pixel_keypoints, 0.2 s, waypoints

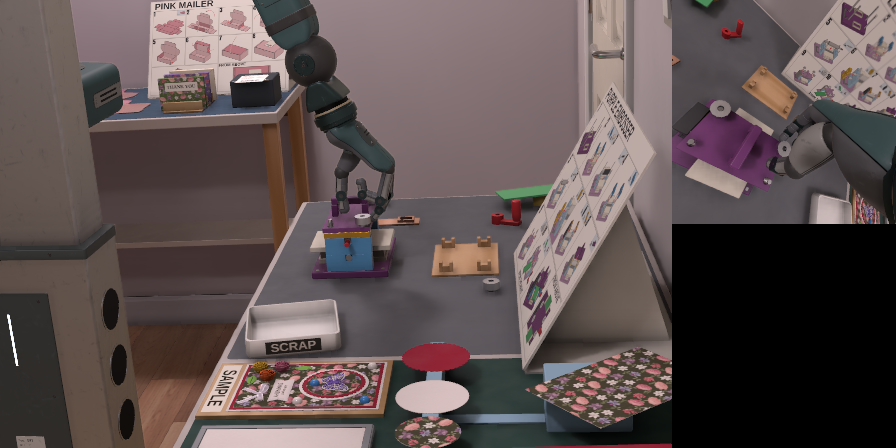R 36 -23 1697, -19 91 36, 95 27 -17, 17, tips 15 25 124, 16 70 126, 7 43 74. Base. Camera 591, -8 -95 -30

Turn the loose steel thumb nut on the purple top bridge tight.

R528371488503479489523487489t500499500i499499500m500500500 B499500500
